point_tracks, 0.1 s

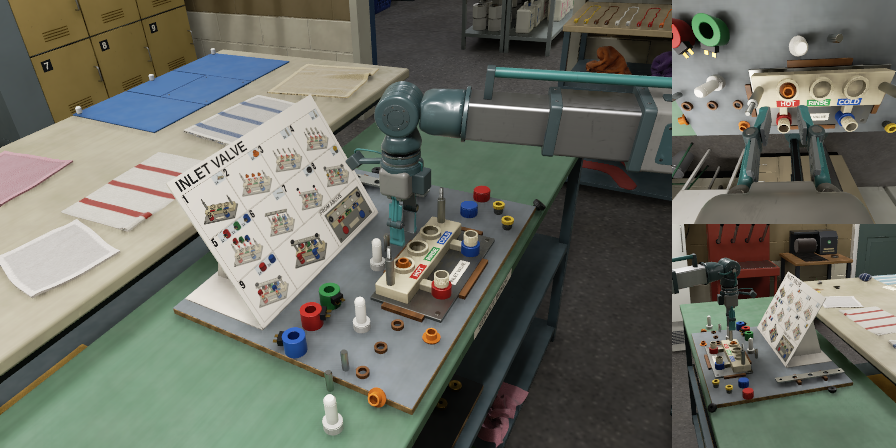R 119 12 1017, 9 84 54, 53 -50 69, 34. Camera 709, -9 -84 -54
0: (400.7, 169.7, 0.953)
1: (395.5, 237.7, 0.999)
2: (409.2, 222.3, 1.036)

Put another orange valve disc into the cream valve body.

0: (404.6, 159.0, 0.916)
1: (399.1, 230.2, 0.962)
2: (413.2, 214.5, 0.999)
